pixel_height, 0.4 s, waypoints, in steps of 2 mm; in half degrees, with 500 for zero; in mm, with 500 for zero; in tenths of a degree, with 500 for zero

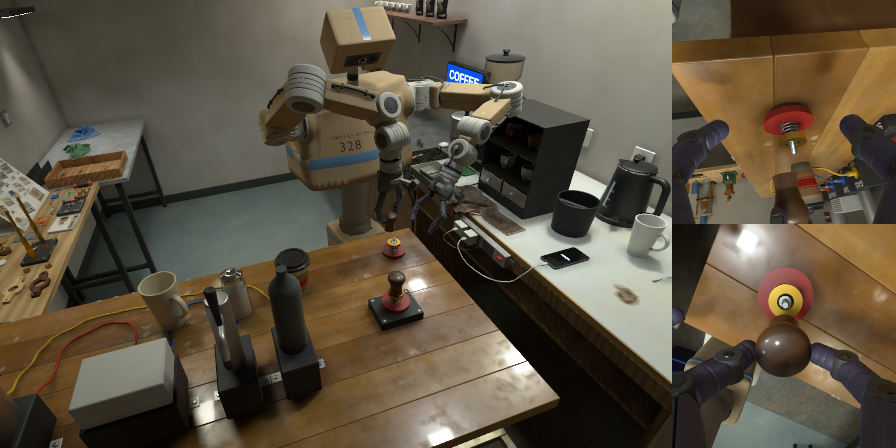R 122 598 946, 0 100 1, -69 1 -72, 35, tips 0 -26 146, 0 25 146. L 226 655 983, -50 81 -32, 38 -13 -92, 83, tips 0 50 146, 0 -50 147. Base. Camera 1829, -3 55 84, 100 5 0

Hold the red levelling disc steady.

R388214616499500500485t500516495i500477492 L403232580502480529501t500501500i500499500 B500500500
